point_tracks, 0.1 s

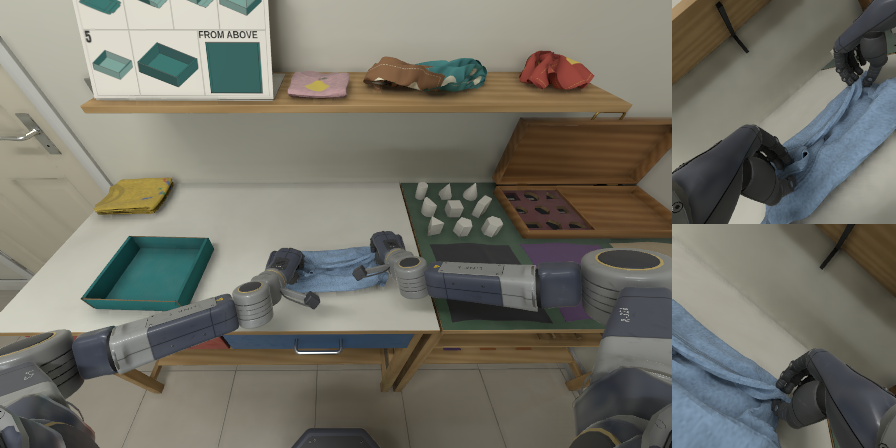R 117 88 769, -5 40 92, -12 -91 39, 15, tips 15 31 125, 21 62 126, 4 62 126, -13 62 122, -28 64 110. L -105 129 720, 7 40 91, -17 91 -38, 16, tips 15 -32 124, 21 -62 126, 4 -62 125, -13 -62 122, -27 -64 109. Base. Head 0 46. Camera 1445, 0 -70 -72
0: (384.4, 239.1, 0.659)
1: (376.2, 259.0, 0.763)
2: (374.1, 247.3, 0.776)
3: (0.015, 0.031, 0.125)
4: (0.021, 0.062, 0.126)
5: (0.004, 0.062, 0.126)
6: (-0.013, 0.062, 0.122)
7: (-0.028, 0.064, 0.110)
10: (286.3, 258.2, 0.610)
11: (295.2, 276.8, 0.713)
12: (298.2, 264.0, 0.727)
13: (0.015, -0.032, 0.124)
14: (0.021, -0.062, 0.126)
15: (0.004, -0.062, 0.125)
16: (-0.013, -0.062, 0.122)
17: (-0.027, -0.064, 0.109)
base: (0.000, 0.000, 0.000)
head: (-0.001, 0.799)

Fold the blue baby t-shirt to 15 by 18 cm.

0: (385.8, 236.2, 0.648)
1: (377.8, 257.7, 0.750)
2: (375.2, 244.9, 0.766)
3: (0.015, 0.029, 0.125)
4: (0.021, 0.063, 0.125)
5: (0.004, 0.063, 0.125)
6: (-0.013, 0.064, 0.122)
7: (-0.028, 0.067, 0.110)
10: (284.9, 255.1, 0.599)
11: (293.7, 275.7, 0.701)
12: (297.3, 261.6, 0.716)
13: (0.015, -0.029, 0.124)
14: (0.021, -0.064, 0.125)
15: (0.004, -0.065, 0.125)
16: (-0.012, -0.065, 0.122)
17: (-0.027, -0.067, 0.109)
head: (-0.001, 0.797)
